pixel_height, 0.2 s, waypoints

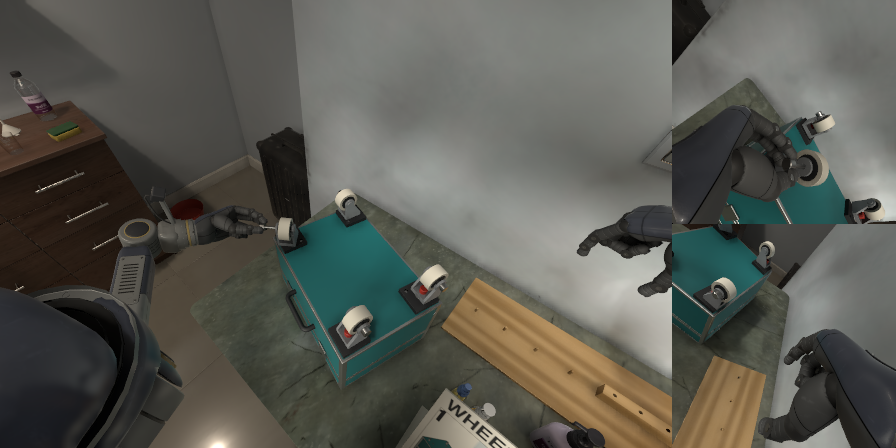R 426 378 256, 0 100 0, -58 0 81, 48, tips 15 4 124, 15 90 125, 6 44 74, -10 40 66, -21 39 59. L -172 495 450, 97 7 -22, -19 -26 -95, 7, tips 14 -33 124, 23 -55 125, 6 -55 124, -10 -43 56, -22 -42 51. Base. Camera 739, 0 74 68, 100 0 0

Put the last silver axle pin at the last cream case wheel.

R614267361500500500499t500500500i500500500m500500500r500500501l500500500 L261225245500500500493t499484495i499507497m500509495r500500500l500500500 B500500500
